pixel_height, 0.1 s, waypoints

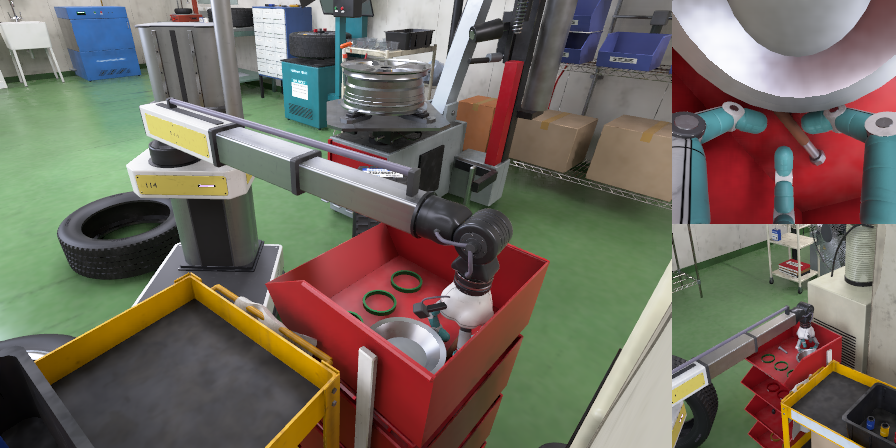R 227 565 504, 0 100 0, 25 0 97, 35, tips 0 -25 133, 22 13 132, -22 12 133. Camera 581, 0 51 86, 100 0 0

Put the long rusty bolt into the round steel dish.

R456349010500500500501t500500500i500500501m500500500
